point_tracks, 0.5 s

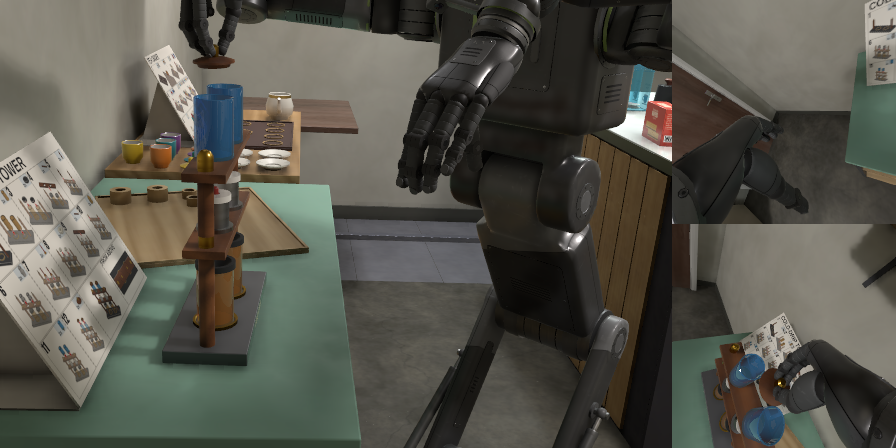R -174 -254 1053, -4 95 32, -76 18 -63, 7, tips 15 35 124, 24 58 126, 6 57 126, -10 43 56, -22 42 51. L 113 -58 774, -4 95 31, 69 -20 70, 96, tips 15 12 123, 21 -106 124, 4 -106 125, -13 -107 122, -28 -104 102. Base. Camera 528, 4 -95 -31
0: (211.5, -44.6, 1.014)
1: (220.9, 44.7, 1.061)
2: (204.5, 45.2, 1.044)
3: (0.015, 0.035, 0.124)
4: (0.024, 0.058, 0.126)
5: (0.006, 0.057, 0.126)
6: (-0.010, 0.043, 0.056)
7: (-0.022, 0.042, 0.051)
10: (453.3, 50.7, 0.736)
11: (473.4, 160.1, 0.814)
12: (408.1, 176.4, 0.734)
13: (0.015, 0.012, 0.123)
14: (0.021, -0.106, 0.124)
15: (0.004, -0.106, 0.125)
16: (-0.013, -0.107, 0.122)
17: (-0.028, -0.104, 0.102)
base: (0.000, 0.000, 0.000)

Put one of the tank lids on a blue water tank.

0: (211.9, -25.2, 0.972)
1: (218.5, 67.1, 1.016)
2: (206.2, 67.7, 1.003)
3: (0.016, 0.048, 0.119)
4: (0.023, 0.051, 0.122)
5: (0.006, 0.050, 0.122)
6: (-0.011, 0.042, 0.056)
10: (454.0, 50.8, 0.736)
11: (474.0, 160.2, 0.814)
12: (408.7, 176.5, 0.733)
